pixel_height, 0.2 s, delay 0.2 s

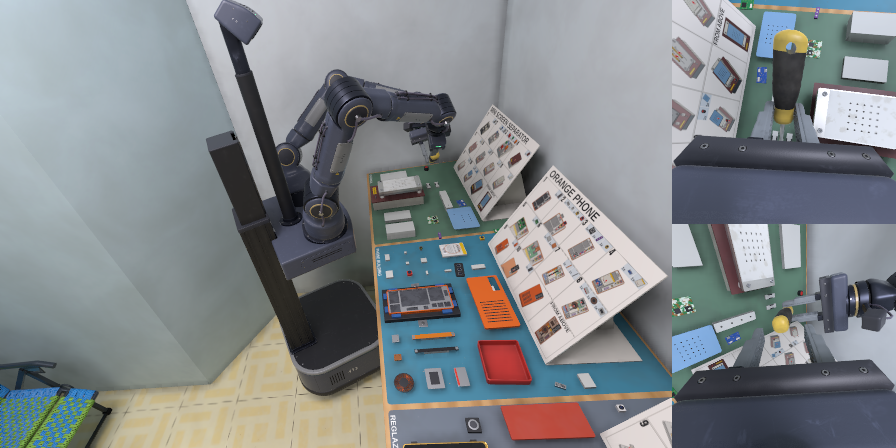R 242 499 1088, 3 75 66, 3 -66 75, 52. L 265 604 1197, 14 82 -55, -99 14 -4, 25. Base. Camera 766, -11 57 81, 98 19 0

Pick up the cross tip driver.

R431144267500500500500 L427156184478499502475 B500500500
